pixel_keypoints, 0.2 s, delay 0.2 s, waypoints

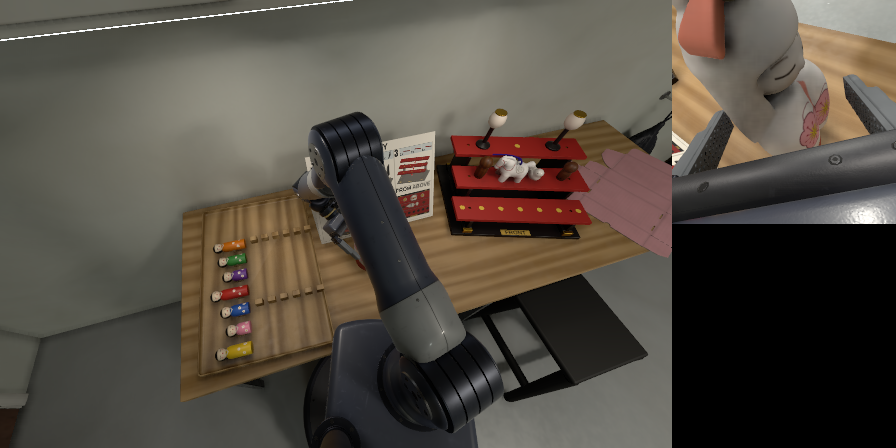R 86 48 786, 72 66 20, -53 71 -46, 104. Base. Head 6 57. Camera 825, 0 -54 -84

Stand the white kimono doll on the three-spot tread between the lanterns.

R503488503543504505521555501 B500500500 E497499
